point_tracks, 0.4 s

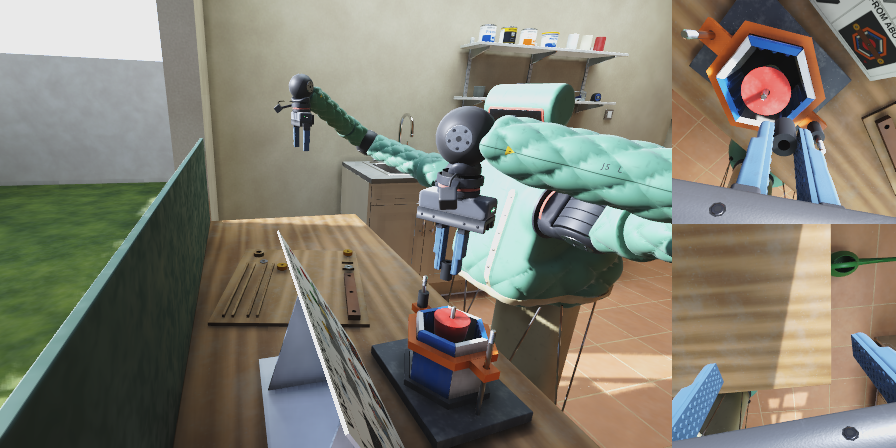R -131 -295 1381, -3 95 32, -38 -31 87, 110. L 188 67 615, -3 95 33, -76 -23 61, 19. Camera 1344, 3 -95 -32
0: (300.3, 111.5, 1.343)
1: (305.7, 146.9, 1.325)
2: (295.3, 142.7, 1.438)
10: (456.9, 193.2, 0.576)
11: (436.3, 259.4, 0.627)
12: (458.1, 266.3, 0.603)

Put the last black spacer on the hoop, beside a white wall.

0: (300.4, 111.4, 1.342)
1: (305.8, 146.9, 1.324)
2: (295.4, 142.6, 1.438)
10: (504.2, 202.1, 0.490)
11: (482.6, 280.3, 0.534)
12: (496.7, 284.9, 0.522)
